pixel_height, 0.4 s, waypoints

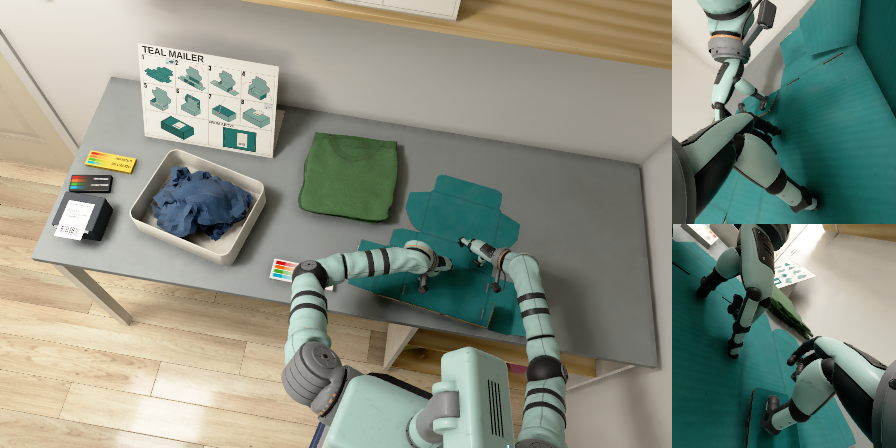R 465 1473 615, -20 96 21, -65 -29 70, 31, tips 13 9 91, 13 69 91, 5 37 63. L 371 1486 553, -1 100 0, -95 -1 -32, 62, tips 13 11 102, 13 -91 103, 5 -37 62. Base. Camera 1496, 5 90 43, 100 -5 0

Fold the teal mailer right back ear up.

R467253026500498500499t501500500i500500500m501500500 L435275000500500499485t504494501i502499499m500500500
